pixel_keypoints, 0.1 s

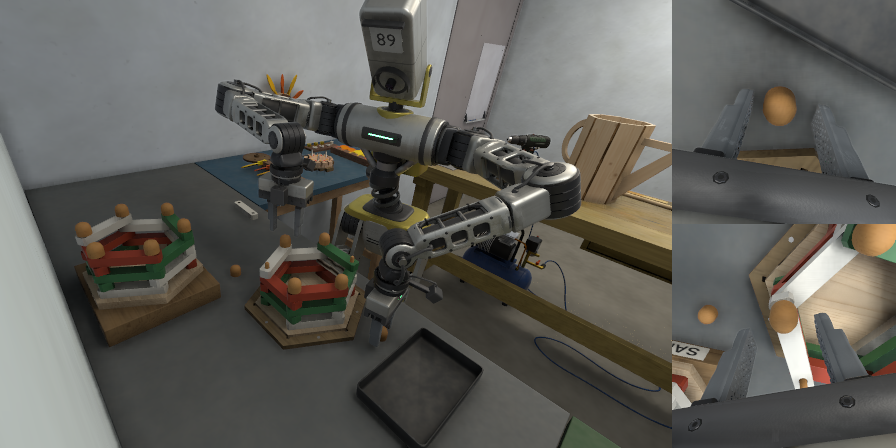R -118 8 777, -9 87 48, 95 22 -22, 50. L 96 228 711, -8 87 48, -53 37 -76, 50. Base. Camera 553, 9 -87 -48

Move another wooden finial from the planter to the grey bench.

R450447517435512516463522516 L554576481538659482552630483 B500500500
